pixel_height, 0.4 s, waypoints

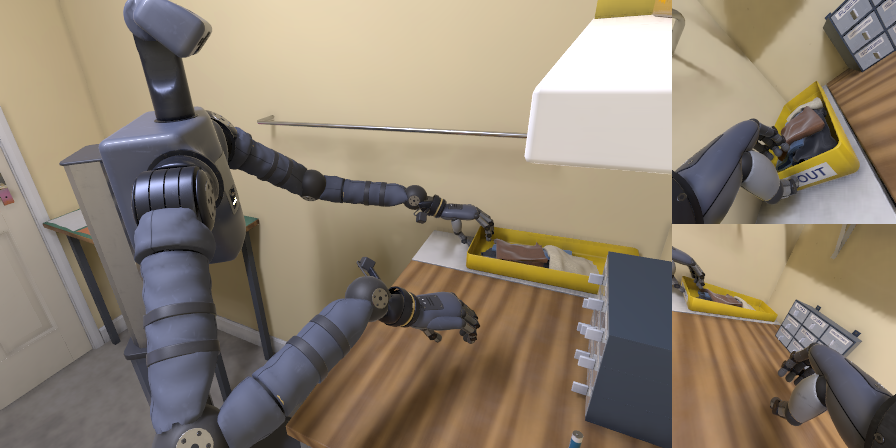R 172 536 595, 30 93 23, 93 -34 13, 32, tips 15 24 124, 21 71 125, 4 71 125, -13 70 121, -27 73 109. L 369 583 1022, 47 88 -11, -84 48 26, 39, tips 15 -20 124, 21 -73 125, 4 -73 125, -13 -73 121, -27 -76 109. Base. Camera 768, -4 44 90, 100 8 0

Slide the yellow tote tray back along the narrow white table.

R447330233500500500501t500501500i500500500m500500500r500500500l500500500 L483239186500500500498t501498500i500500500m500500500r500500500l500500500 B500500500
